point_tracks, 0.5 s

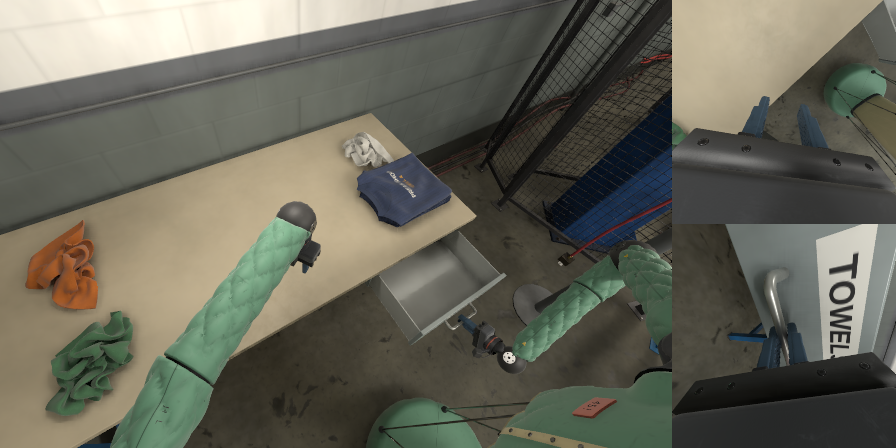R 496 377 1209, -51 -44 74, -13 -81 -57, 12. L -106 111 844, -9 56 82, 90 40 -18, 40. Base. Camera 1828, 9 -56 -82
0: (487.8, 340.5, 1.121)
1: (460.5, 321.1, 1.218)
2: (461.3, 316.1, 1.200)
10: (295.9, 241.0, 0.746)
11: (306.0, 268.2, 0.839)
12: (286.8, 258.8, 0.850)
base: (0.000, 0.000, 0.000)

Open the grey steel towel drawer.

0: (490.9, 344.1, 1.114)
1: (463.3, 323.5, 1.209)
2: (463.9, 320.2, 1.197)
